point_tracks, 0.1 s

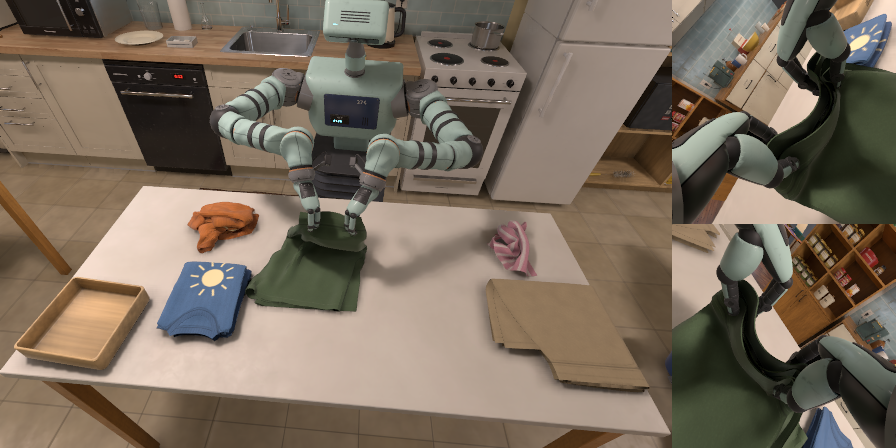R -59 0 896, 0 75 66, 25 64 -73, 0, tips 9 37 102, 17 47 105, 2 50 105. L 44 10 886, -5 75 66, 50 -56 67, 0, tips 16 -36 102, 17 -49 105, 3 -47 105. Base. Camera 1610, 2 -72 -70
0: (310.1, 184.7, 0.816)
1: (311.3, 220.4, 0.903)
2: (312.8, 225.4, 0.889)
3: (0.009, 0.037, 0.102)
4: (0.017, 0.047, 0.105)
5: (0.002, 0.050, 0.105)
10: (356.9, 189.0, 0.807)
11: (354.1, 224.8, 0.893)
12: (350.5, 229.2, 0.880)
13: (0.016, -0.036, 0.102)
14: (0.017, -0.049, 0.105)
15: (0.003, -0.047, 0.105)
base: (0.000, 0.000, 0.000)

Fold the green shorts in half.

0: (309.6, 184.3, 0.817)
1: (310.6, 220.1, 0.904)
2: (312.1, 225.0, 0.889)
3: (0.017, 0.063, 0.087)
4: (0.016, 0.028, 0.095)
5: (0.004, 0.037, 0.099)
10: (357.6, 188.8, 0.807)
11: (355.1, 224.7, 0.894)
12: (351.5, 229.1, 0.880)
13: (0.017, -0.061, 0.088)
14: (0.016, -0.028, 0.094)
15: (0.004, -0.037, 0.099)
base: (0.042, 0.000, 0.000)
